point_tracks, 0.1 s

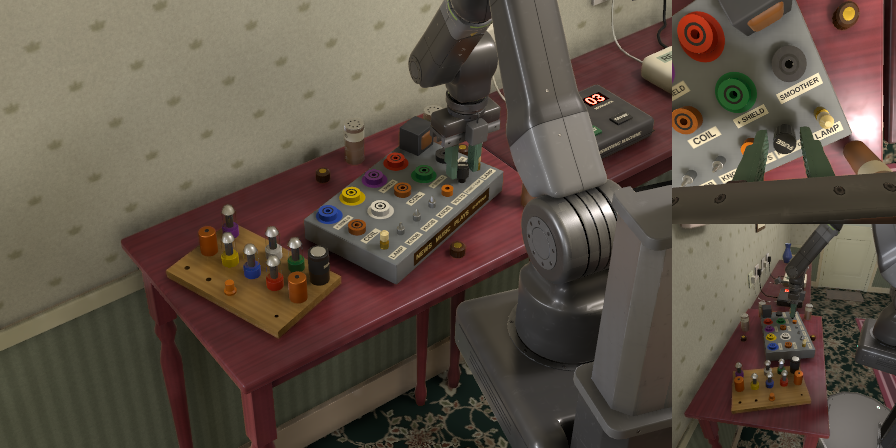R 218 -98 1934, 2 76 65, 88 -32 35, 33. Camera 2025, -3 -78 -63
0: (465.1, 108.4, 1.856)
1: (448.4, 170.6, 1.924)
2: (473.9, 161.4, 1.943)

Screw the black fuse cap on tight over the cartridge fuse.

0: (464.9, 107.9, 1.857)
1: (453.2, 173.7, 1.917)
2: (468.8, 158.7, 1.950)
